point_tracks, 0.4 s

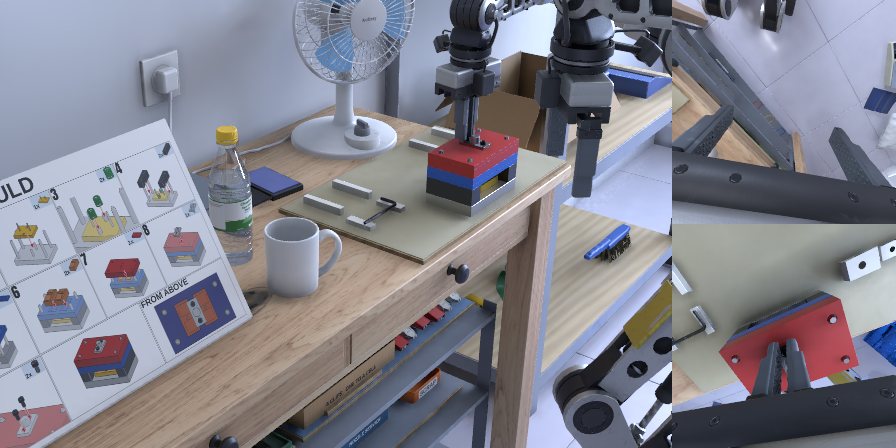R 220 -158 1692, 0 89 45, 76 -29 58, 8. L 274 -69 1171, 0 89 46, 5 45 -89, 110. Base. Camera 754, 0 -89 -46
0: (468.2, 62.4, 1.638)
1: (458.1, 132.1, 1.684)
2: (469.4, 128.2, 1.701)
10: (578.7, 66.4, 1.117)
11: (582.2, 187.4, 1.113)
12: (553.5, 143.1, 1.229)
base: (0.000, 0.000, 0.000)

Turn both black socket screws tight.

0: (469.5, 62.1, 1.639)
1: (453.2, 131.2, 1.688)
2: (476.6, 128.5, 1.700)
10: (578.7, 66.5, 1.117)
11: (582.2, 187.5, 1.114)
12: (553.5, 143.2, 1.229)
